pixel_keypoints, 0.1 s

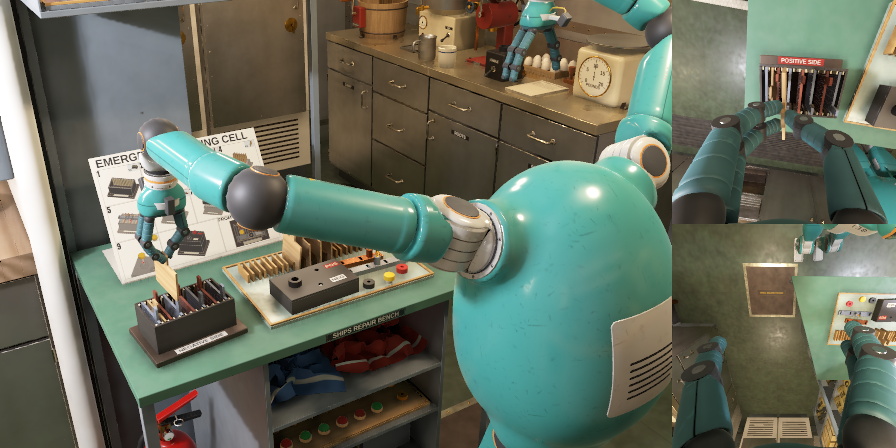R 439 -346 1546, 1 90 44, -84 25 -49, 126, tips 0 -75 146, 12 74 147, -12 74 147. L -329 54 1331, -8 87 49, 81 -23 54, 0, tips 0 8 145, 12 -10 146, -12 -9 146. Base. Camera 843, -1 -89 -45

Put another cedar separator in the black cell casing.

R701184500 L325470504335549504322555502t500490496i500507498m500508497 B500500500
